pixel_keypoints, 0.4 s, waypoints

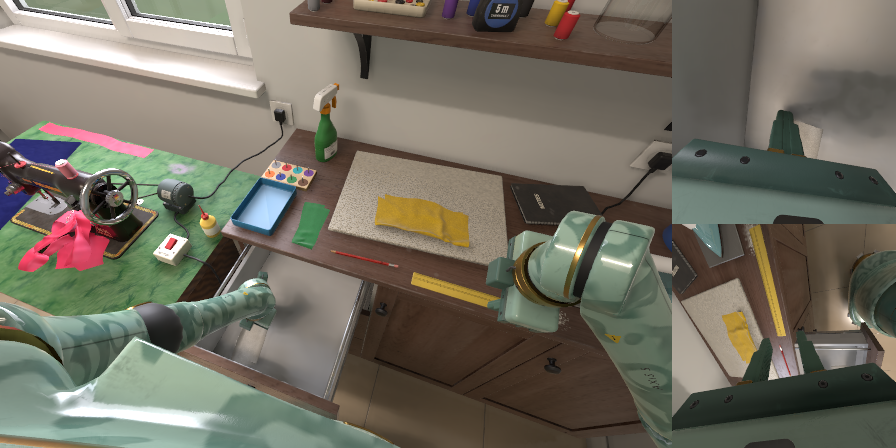R 248 102 461, 11 34 94, -30 91 -29, 35. L -244 277 875, -28 50 82, 90 44 4, 0. Base. Head 20 52. Camera 1454, 0 -62 -79

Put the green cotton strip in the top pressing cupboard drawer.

R702579499 L416623451420646456409637457 B500500500 E500500
